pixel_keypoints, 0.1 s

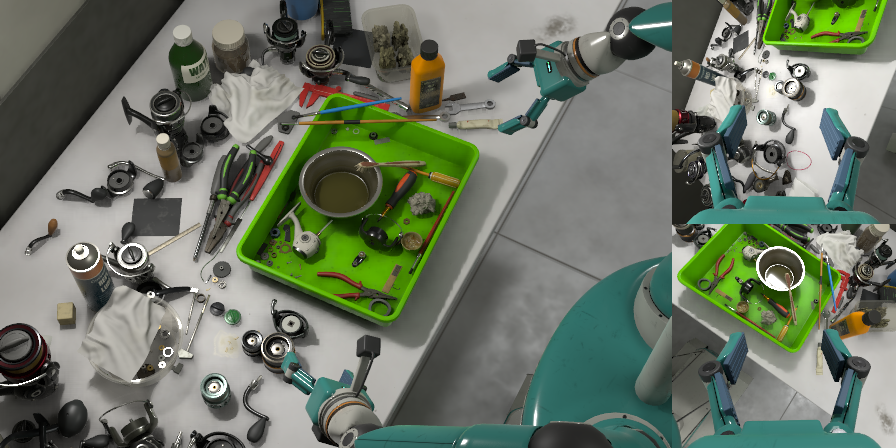R 250 -184 1691, -68 33 66, -13 -93 34, 77. L -25 201 1533, -27 -30 91, 87 32 37, 76. Camera 1658, -3 -50 -87

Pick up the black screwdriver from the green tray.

R715270507662363508648288505 L512742509509724509468666513
